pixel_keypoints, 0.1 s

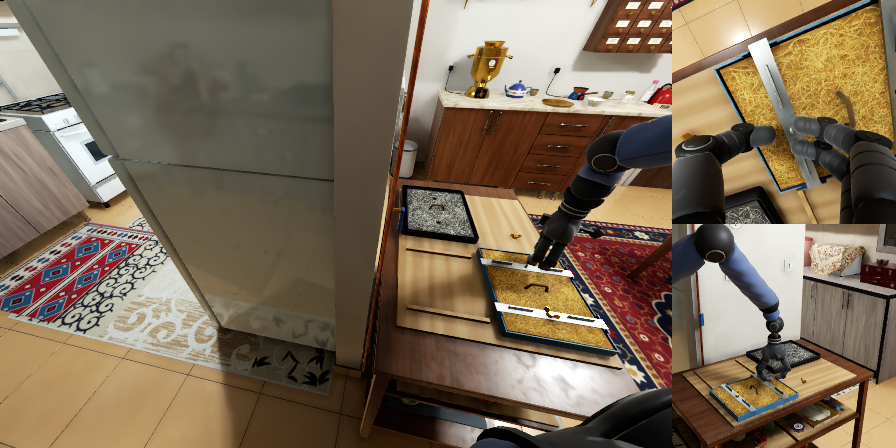R 625 108 767, 0 78 63, -60 50 -62, 18, tips 0 -21 159, 15 19 160, -15 20 160. Base. Camera 655, -1 -77 -64

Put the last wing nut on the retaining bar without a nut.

R714492551693530544693538551t500500500i500500500m500500500 B500500500
